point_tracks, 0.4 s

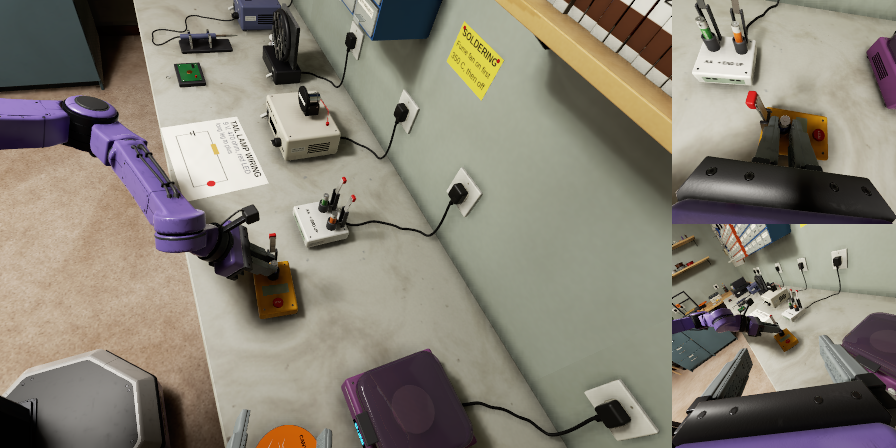R -63 253 467, 2 -58 81, 91 34 22, 94. L -141 82 795, 55 35 76, 24 81 -54, 17. Camera 783, 17 -59 -79
0: (266.9, 562.2, 0.369)
1: (236.8, 422.8, 0.454)
2: (326.3, 443.4, 0.479)
10: (221.1, 245.2, 0.704)
11: (267.6, 271.2, 0.785)
12: (265.0, 255.4, 0.805)

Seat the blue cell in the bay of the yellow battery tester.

0: (266.6, 562.4, 0.369)
1: (236.6, 422.9, 0.454)
2: (326.2, 443.5, 0.479)
10: (199.8, 228.5, 0.651)
11: (253.0, 267.7, 0.721)
12: (248.2, 233.6, 0.763)
